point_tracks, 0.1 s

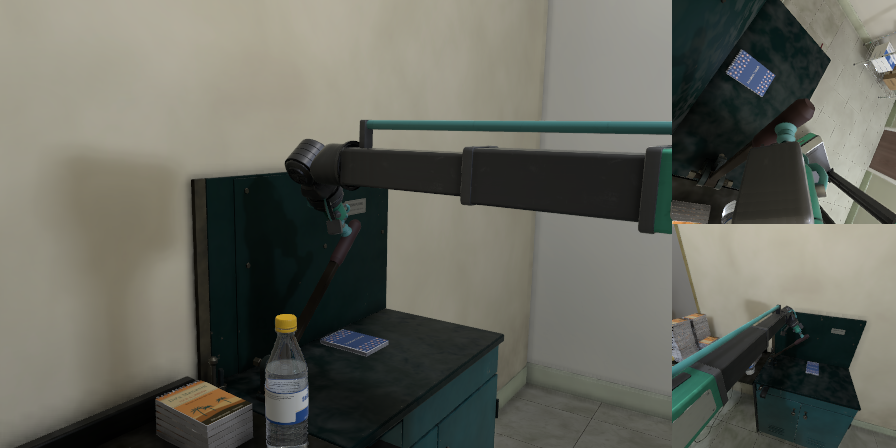R 23 23 1149, 38 69 62, 85 -52 6, 40. Camera 475, 0 -99 -16
0: (323.2, 191.1, 1.074)
1: (333.9, 242.4, 1.147)
2: (359.4, 226.6, 1.151)

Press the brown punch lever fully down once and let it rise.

0: (339.5, 208.5, 1.124)
1: (343.7, 262.1, 1.183)
2: (369.5, 249.5, 1.191)
